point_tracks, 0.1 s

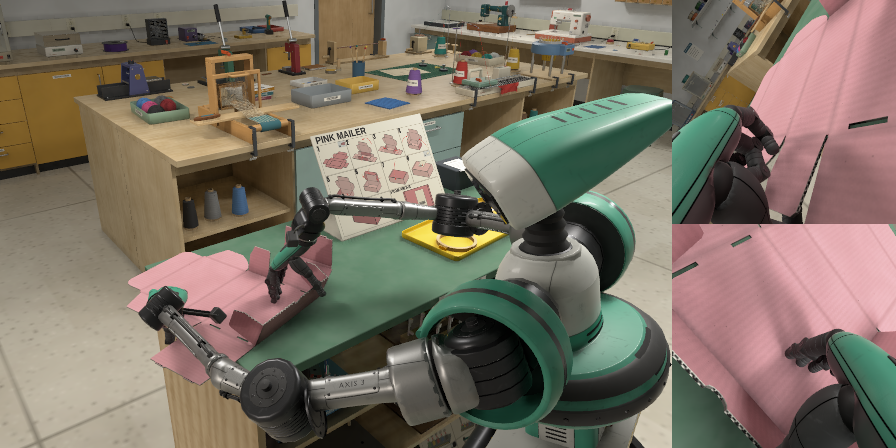R -86 158 1300, 30 90 33, -90 15 41, 96, tips 15 -12 123, 21 107 124, 4 108 125, -12 108 121, -29 106 101. L -348 218 1253, -24 70 67, 3 69 -72, 29, tips 16 -16 107, 16 -77 108, 6 -43 75, -10 -40 66, -21 -39 60. Base. Camera 734, 0 -90 -43
0: (278.9, 246.2, 1.261)
1: (319.8, 291.1, 1.277)
2: (274.3, 296.3, 1.324)
3: (0.015, -0.012, 0.123)
4: (0.021, 0.107, 0.124)
5: (0.004, 0.108, 0.125)
6: (-0.012, 0.108, 0.121)
7: (-0.029, 0.106, 0.101)
10: (176.3, 289.4, 1.173)
11: (171.1, 333.9, 1.236)
12: (174.9, 315.2, 1.271)
13: (0.016, -0.016, 0.107)
14: (0.016, -0.077, 0.108)
15: (0.006, -0.043, 0.075)
16: (-0.010, -0.040, 0.066)
17: (-0.021, -0.039, 0.060)
base: (0.000, 0.000, 0.000)

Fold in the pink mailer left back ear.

0: (278.2, 252.1, 1.271)
1: (320.7, 295.2, 1.283)
2: (276.2, 302.4, 1.332)
3: (0.014, -0.009, 0.124)
4: (0.021, 0.108, 0.123)
5: (0.003, 0.115, 0.124)
7: (-0.029, 0.106, 0.102)
10: (175.6, 283.1, 1.176)
11: (169.8, 329.8, 1.233)
12: (173.9, 312.0, 1.270)
13: (0.017, -0.016, 0.107)
